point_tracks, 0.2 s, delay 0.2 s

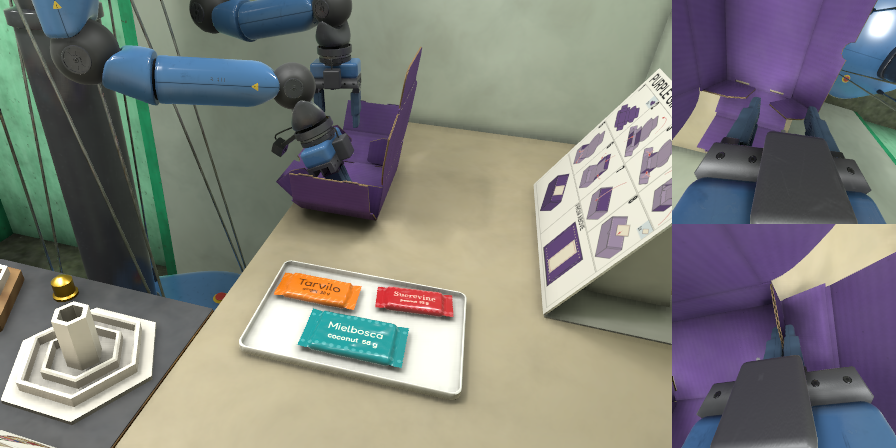R 22 -45 910, 42 82 38, -26 51 -82, 7. L 5 -220 1051, 6 86 52, -98 -6 20, 64. Base. Camera 483, 4 -84 -54
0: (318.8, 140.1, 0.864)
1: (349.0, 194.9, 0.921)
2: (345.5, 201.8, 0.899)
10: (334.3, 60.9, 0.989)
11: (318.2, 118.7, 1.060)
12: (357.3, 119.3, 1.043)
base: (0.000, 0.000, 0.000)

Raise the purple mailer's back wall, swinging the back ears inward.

0: (319.0, 141.6, 0.865)
1: (348.7, 196.4, 0.922)
2: (345.3, 203.1, 0.901)
10: (334.4, 58.6, 1.005)
11: (319.3, 115.4, 1.078)
12: (357.2, 116.5, 1.056)
